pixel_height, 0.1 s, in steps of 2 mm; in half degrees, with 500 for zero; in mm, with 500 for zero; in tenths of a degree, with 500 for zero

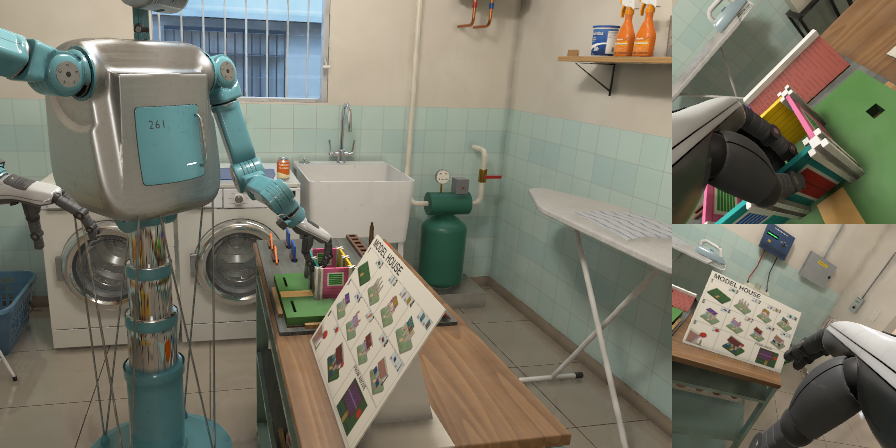R -467 320 985, 33 92 21, 94 -30 -18, 96, tips 15 -12 123, 21 106 124, 4 106 125. L -32 535 1462, 0 100 1, -97 1 -24, 2, tips 16 -37 124, 24 -53 126, 6 -54 125. Base. Camera 1450, 1 27 96, 100 -4 0

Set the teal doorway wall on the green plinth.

R065236565t500500500 L316266457500500500502t500501500i500498500m500498500 B500500500
